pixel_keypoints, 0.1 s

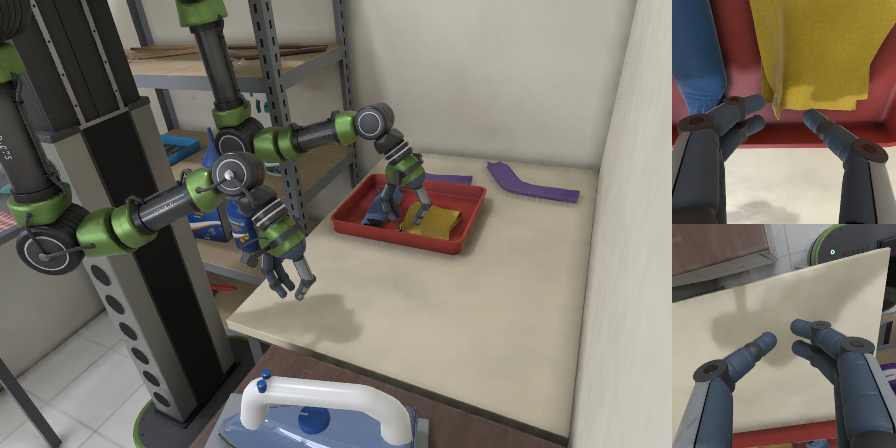R -81 121 830, 11 84 53, -81 -24 54, 13, tips 0 -16 146, 12 15 147, -12 15 147. L 164 -18 1053, 10 84 54, 82 23 -52, 36, tips 0 27 146, 12 -26 147, -12 -26 147. Base. Camera 592, -11 -84 -53

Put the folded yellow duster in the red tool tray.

R445516500464601498448591502t500500500i500500500m500500500 L581418489593494487563480497t500512500i500488500m500488500 B500500500
